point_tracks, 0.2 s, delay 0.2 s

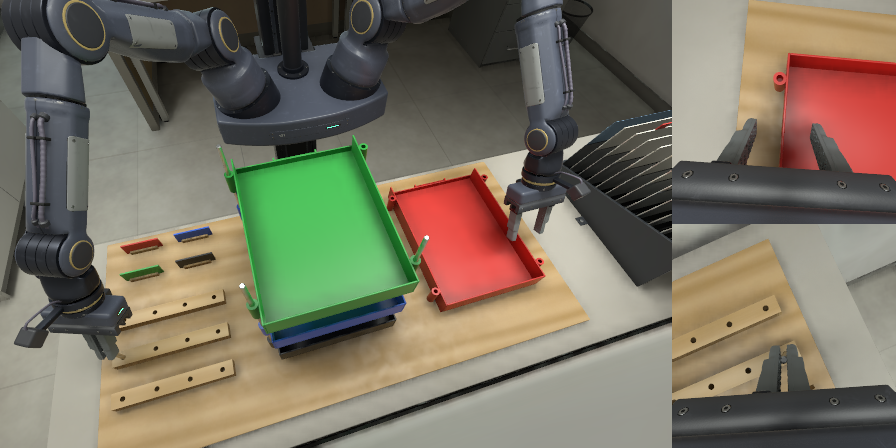R -409 228 625, -4 83 55, -100 -5 0, 6. L 428 15 788, 9 82 56, -96 22 -17, 60. Base. Camera 749, 3 -52 -85
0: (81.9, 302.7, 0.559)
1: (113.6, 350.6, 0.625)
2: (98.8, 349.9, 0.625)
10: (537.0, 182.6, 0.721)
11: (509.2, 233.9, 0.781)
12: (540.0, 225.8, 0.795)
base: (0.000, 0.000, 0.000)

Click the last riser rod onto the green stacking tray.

0: (52.7, 277.9, 0.490)
1: (91.4, 334.3, 0.556)
2: (78.3, 334.3, 0.556)
